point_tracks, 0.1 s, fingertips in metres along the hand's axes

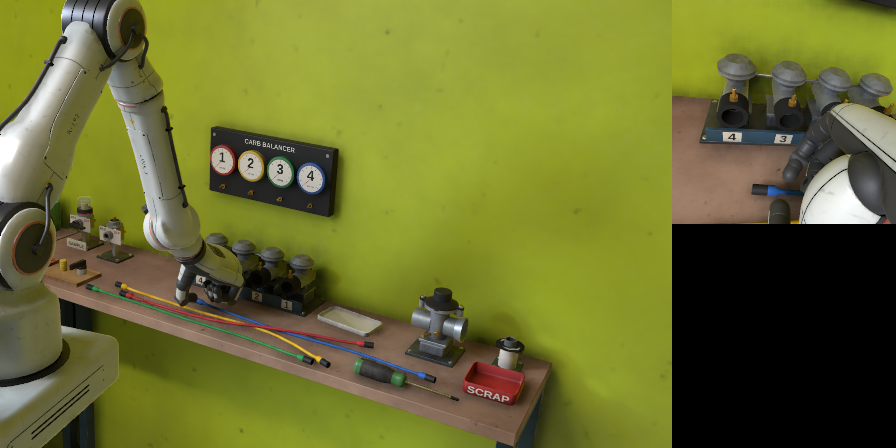R -292 167 1671, -30 77 57, 77 -15 62, 11, tips 25 44 155, 25 90 157, 9 62 105, -14 57 93, -31 56 85. Base. Camera 724, 7 -95 -32
0: (212.3, 259.0, 1.603)
1: (194.2, 301.5, 1.662)
2: (206.7, 298.4, 1.681)
3 thumb: (0.025, 0.044, 0.155)
4 index: (0.025, 0.090, 0.157)
5 middle: (0.009, 0.062, 0.105)
6 ring: (-0.014, 0.057, 0.093)
7 little: (-0.031, 0.056, 0.085)
base: (0.000, 0.000, 0.000)

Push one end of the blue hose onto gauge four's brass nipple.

0: (211.6, 259.0, 1.605)
1: (193.6, 301.4, 1.664)
2: (206.1, 298.4, 1.683)
3 thumb: (0.024, 0.043, 0.155)
5 middle: (0.008, 0.062, 0.105)
7 little: (-0.030, 0.056, 0.085)
